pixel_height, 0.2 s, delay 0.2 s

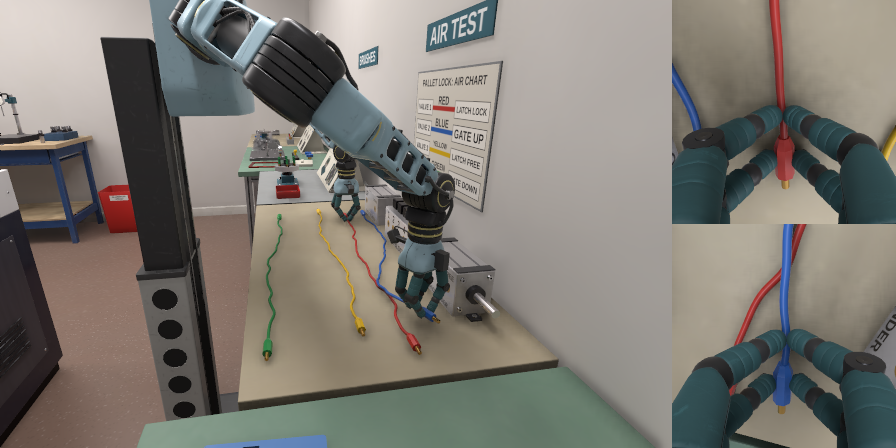R 156 377 612, 0 100 0, 84 0 55, 0, tips 18 -6 132, 19 10 133, -19 11 131, -19 -14 131. L 34 402 1225, 0 100 0, -99 0 -15, 0, tips 19 7 132, 19 -9 132, -19 -12 130, -19 13 131. Base. Camera 418, 0 33 94, 100 0 0

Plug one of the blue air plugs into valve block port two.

R394262084500459500500t500523487i500467480m500472484r500528485 L345215013500500500500t500477487i500532480m500527485r500473485 B500500500
